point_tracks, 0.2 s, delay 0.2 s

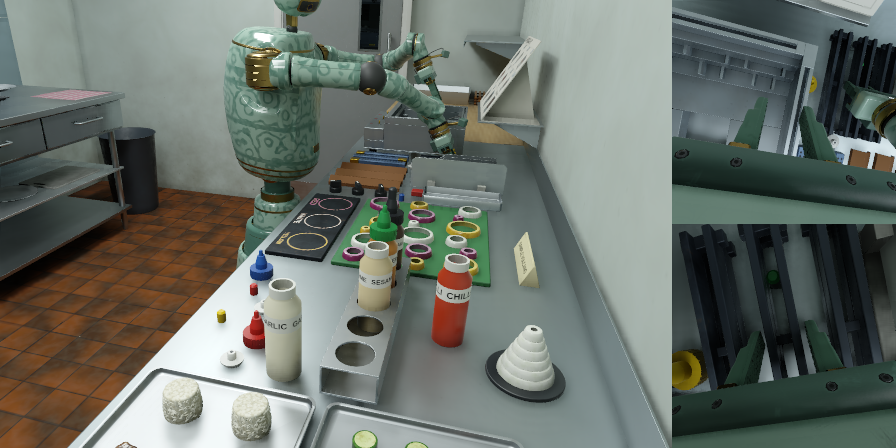R 408 -196 1694, 45 86 24, -25 38 -89, 46. L 372 -457 1815, 43 87 23, -26 37 -89, 37. Base. Camera 1387, 2 -92 -39
0: (440.5, 133.6, 1.666)
1: (454.9, 162.9, 1.724)
2: (454.2, 168.1, 1.665)
10: (423.9, 66.9, 1.788)
11: (436.2, 99.0, 1.790)
12: (437.4, 96.8, 1.841)
base: (0.000, 0.000, 0.000)

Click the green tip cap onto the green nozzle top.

0: (445.6, 120.4, 1.635)
1: (460.0, 149.2, 1.710)
2: (459.1, 157.1, 1.618)
10: (424.9, 74.4, 1.752)
11: (438.9, 107.4, 1.727)
12: (441.0, 102.7, 1.826)
